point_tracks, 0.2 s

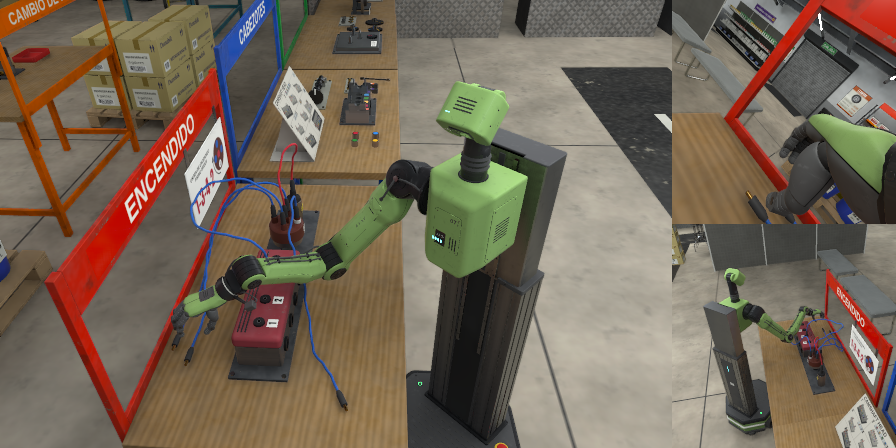R -367 277 1363, -30 78 54, -90 -5 -43, 49, tips 15 15 124, 21 79 125, 4 79 125, -13 79 122. Base. Camera 1149, -3 -81 -59
0: (201.1, 297.0, 1.298)
1: (206.9, 329.2, 1.378)
2: (179.7, 330.2, 1.348)
3: (0.015, 0.015, 0.124)
4: (0.021, 0.079, 0.125)
5: (0.004, 0.079, 0.125)
6: (-0.013, 0.079, 0.122)
base: (0.000, 0.000, 0.000)

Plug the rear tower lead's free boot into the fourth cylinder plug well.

0: (191.1, 297.2, 1.316)
1: (202.6, 329.8, 1.393)
2: (175.3, 330.1, 1.374)
3: (0.015, 0.014, 0.124)
6: (-0.013, 0.080, 0.122)
